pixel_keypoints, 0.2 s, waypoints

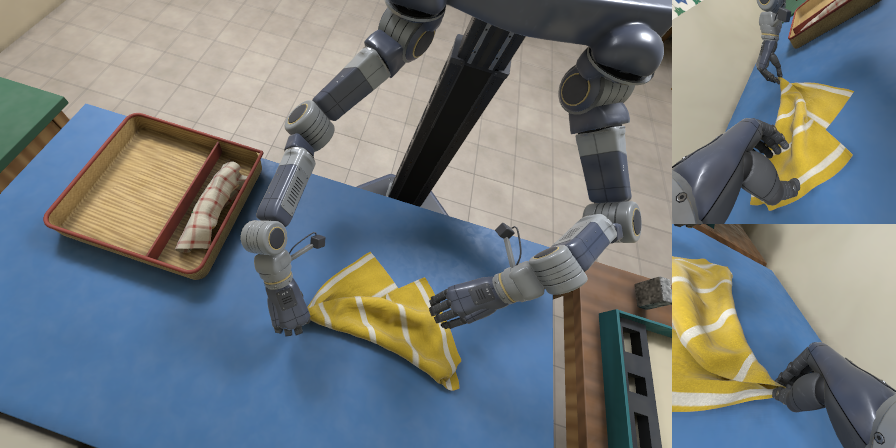R -85 223 747, -3 55 83, 41 77 -50, 0, tips 16 37 125, 21 51 126, 5 46 125, -13 47 122, -27 49 109. L 255 180 734, -9 45 89, 97 -18 19, 46, tips 15 -16 124, 21 -77 125, 4 -77 125, -13 -78 121, -28 -80 109. Base. Camera 817, 9 -44 -89

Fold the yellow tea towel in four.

R459615499t501519493i499489496m500497498r500500500l500500500 L628566536617587530592593533t500499500i500500500m500500500r500500500l500500500 B500500500
